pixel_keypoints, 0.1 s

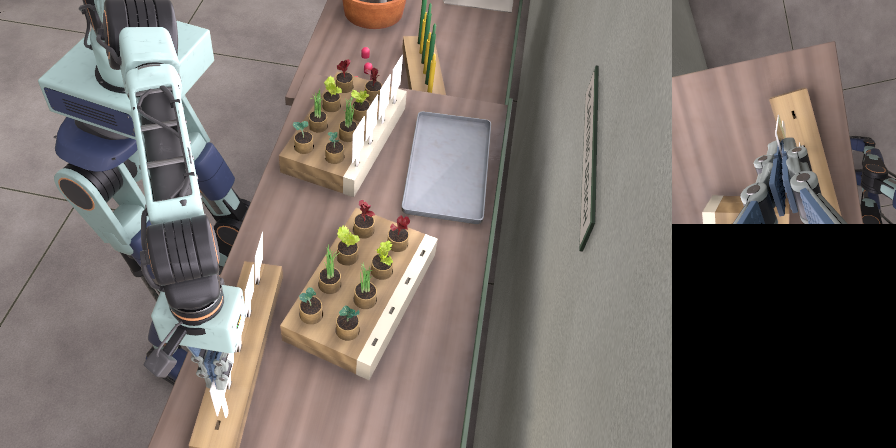R -163 206 985, 0 64 77, -98 -14 12, 0. Camera 1091, 0 -63 -77

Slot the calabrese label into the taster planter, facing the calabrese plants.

R403635496417708496406704496
